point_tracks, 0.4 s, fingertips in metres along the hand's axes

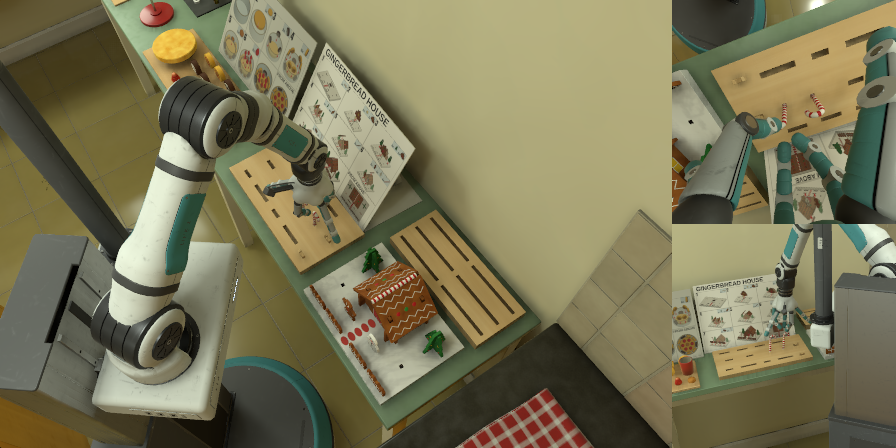R -59 -45 1471, 1 44 90, 64 -69 33, 20, tips 0 -18 147, 112 -37 129, 10 14 147, -11 15 147, -110 -36 132. Base. Camera 1370, -6 -50 -86
0: (309.2, 181.1, 1.363)
1: (306.3, 210.5, 1.465)
2: (316.8, 199.6, 1.478)
3 thumb: (0.000, -0.018, 0.147)
4 index: (0.112, -0.037, 0.129)
5 middle: (0.010, 0.014, 0.147)
6 ring: (-0.011, 0.015, 0.147)
7 little: (-0.110, -0.036, 0.132)
base: (0.000, 0.000, 0.000)

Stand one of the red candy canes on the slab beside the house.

0: (309.9, 180.7, 1.370)
1: (306.6, 209.8, 1.472)
2: (317.0, 198.9, 1.485)
4 index: (0.112, -0.036, 0.129)
5 middle: (0.010, 0.015, 0.147)
7 little: (-0.113, -0.037, 0.128)
